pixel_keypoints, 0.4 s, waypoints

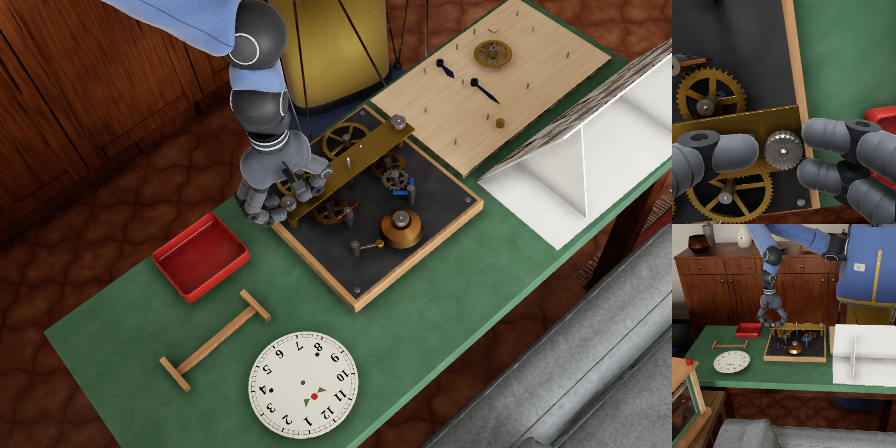R -79 -31 1235, 10 52 85, -88 44 -17, 27, tips 0 -29 159, 15 21 160, -15 20 160. Camera 1929, -10 -53 -84

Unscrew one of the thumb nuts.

R441406501467476492439466509t500502500i500504500m500504500
